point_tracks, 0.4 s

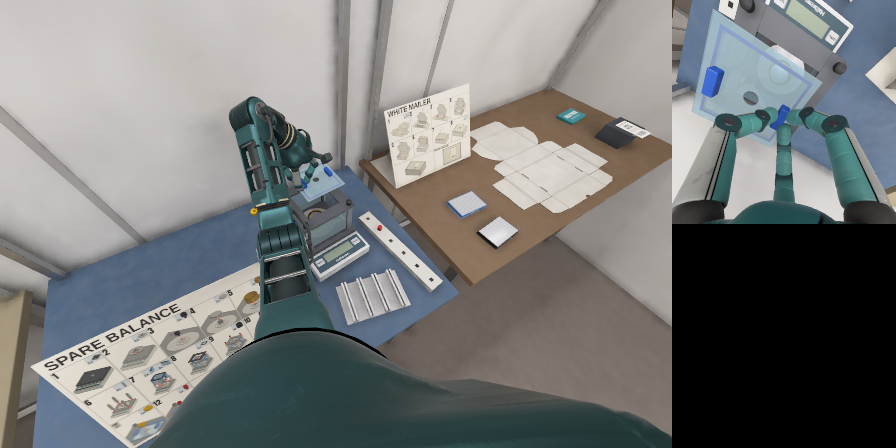R -98 -116 727, 4 55 84, -82 50 -28, 10, tips 0 -17 153, 10 6 150, -10 6 150. Base. Camera 781, 0 -59 -81
0: (291.9, 147.3, 0.627)
1: (304.3, 178.8, 0.732)
2: (295.0, 183.8, 0.723)
3: (0.000, -0.017, 0.153)
4: (0.010, 0.006, 0.150)
5: (-0.010, 0.006, 0.150)
base: (0.000, 0.000, 0.000)

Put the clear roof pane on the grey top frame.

0: (292.0, 146.8, 0.629)
1: (302.9, 179.2, 0.732)
2: (296.8, 182.5, 0.727)
3: (0.000, 0.004, 0.141)
4: (0.006, -0.006, 0.146)
5: (-0.004, -0.008, 0.144)
base: (-0.022, 0.000, 0.019)
